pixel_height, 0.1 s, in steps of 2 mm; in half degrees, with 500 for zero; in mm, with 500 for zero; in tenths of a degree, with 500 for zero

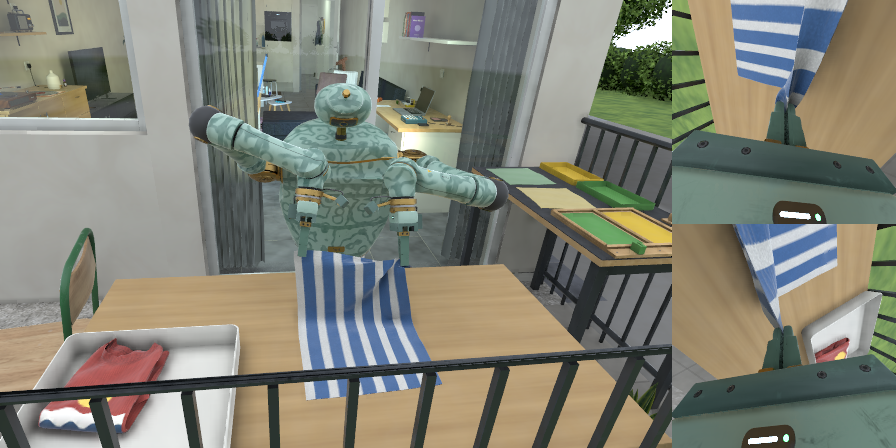R -62 498 879, -8 90 -44, 5 -43 -90, 2. L 188 512 878, 7 91 -41, -4 42 91, 3. Base. Camera 1461, 2 43 90, 100 -4 0

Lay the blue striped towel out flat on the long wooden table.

R302256466508500501498 L400264460514500501497 B500500500
